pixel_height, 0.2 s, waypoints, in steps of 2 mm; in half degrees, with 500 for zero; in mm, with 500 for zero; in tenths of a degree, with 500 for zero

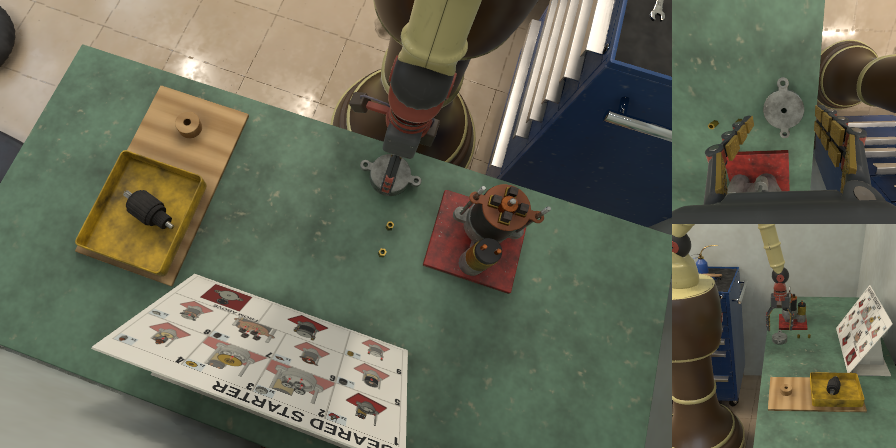R 121 821 358, 0 100 1, 31 -1 95, 98. Base. Camera 1741, 1 96 28, 100 -1 0

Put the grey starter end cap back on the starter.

R393165450499500500500 B500500500
